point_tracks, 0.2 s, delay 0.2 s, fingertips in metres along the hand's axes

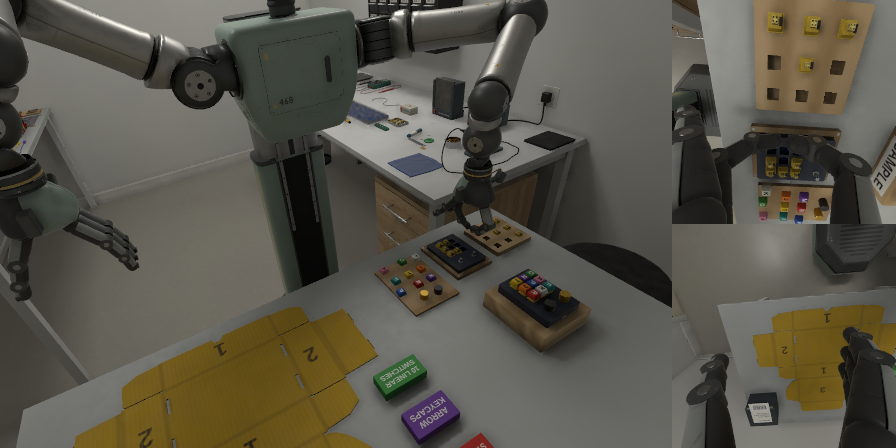R -392 72 570, 10 82 57, 88 -34 33, 126, tips 0 -75 145, 23 74 147, 0 74 147, -23 74 147. L 327 14 912, 10 82 56, 46 46 -76, 3, tips 0 11 129, 23 -96 135, 0 -10 131, -23 -98 133. Base. Camera 603, -10 -82 -56
0: (33.2, 203.6, 0.502)
1: (21.8, 289.4, 0.546)
2: (128.3, 253.0, 0.594)
3 thumb: (0.000, -0.075, 0.145)
4 index: (0.023, 0.074, 0.147)
5 middle: (0.000, 0.074, 0.147)
6 ring: (-0.023, 0.074, 0.147)
10: (474.6, 185.7, 0.845)
11: (472.7, 231.2, 0.903)
12: (465.7, 226.7, 0.921)
13 thumb: (0.000, 0.011, 0.129)
14 index: (0.023, -0.096, 0.135)
15 middle: (0.000, -0.010, 0.131)
16 ring: (-0.023, -0.098, 0.133)
base: (0.000, 0.000, 0.000)

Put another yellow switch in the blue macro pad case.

0: (33.3, 203.4, 0.502)
1: (21.8, 289.2, 0.546)
2: (128.3, 252.9, 0.594)
10: (501.4, 182.2, 0.859)
11: (498.0, 227.3, 0.917)
12: (490.5, 222.9, 0.935)
14 index: (0.023, -0.100, 0.132)
16 ring: (-0.023, -0.103, 0.129)
